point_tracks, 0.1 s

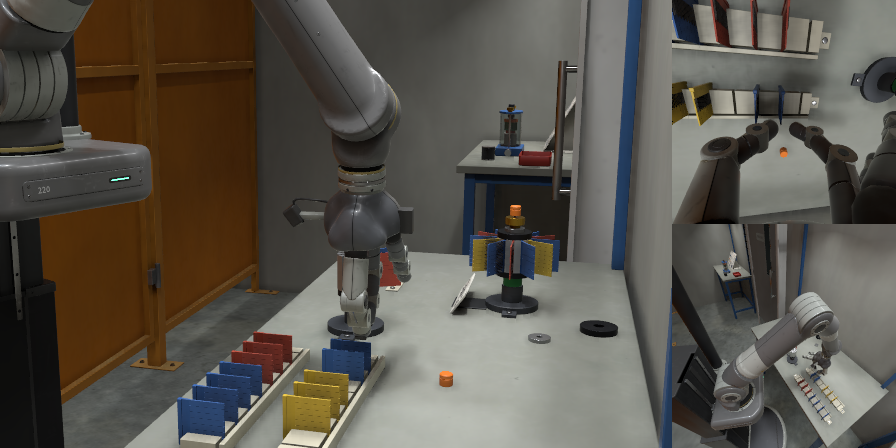R 38 121 1149, 3 95 32, 25 -32 91, 14, tips 0 -20 176, 30 124 157, 0 17 178, -30 125 157. Base. Camera 1296, 0 -98 -20
0: (362.0, 228.9, 1.111)
1: (360.9, 320.1, 1.134)
2: (366.5, 309.5, 1.165)
3: (0.000, -0.020, 0.176)
4: (0.030, 0.124, 0.157)
5: (0.000, 0.017, 0.178)
6: (-0.030, 0.125, 0.157)
base: (0.000, 0.000, 0.000)

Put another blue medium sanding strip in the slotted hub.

0: (361.2, 234.5, 1.113)
1: (360.4, 325.5, 1.136)
2: (366.2, 315.0, 1.167)
3: (0.000, -0.019, 0.176)
6: (-0.030, 0.126, 0.156)
